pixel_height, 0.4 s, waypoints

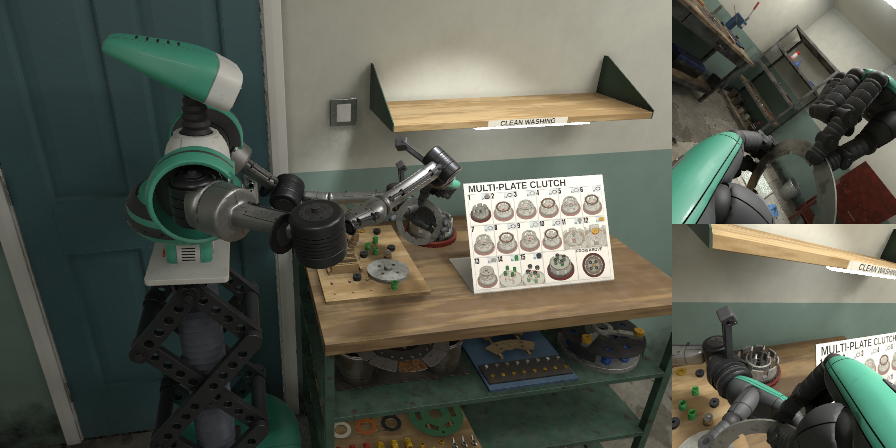R 214 513 1172, -25 89 38, 57 -18 80, 0, tips 16 39 125, 16 54 126, 6 45 62, -10 43 56, -22 42 51. L 202 569 1156, -34 -3 -94, -94 2 34, 96, tips 15 18 119, 21 -114 120, 4 -110 123, -13 -106 122, -28 -103 103. Base. Camera 801, 0 44 90, 100 0 0

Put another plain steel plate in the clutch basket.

R422198288500500500502t500494500i499506499m500500502r500499501l500499501 L417222233500500500500t499496501i500507503m500502500r500503501l500499499 B500500500
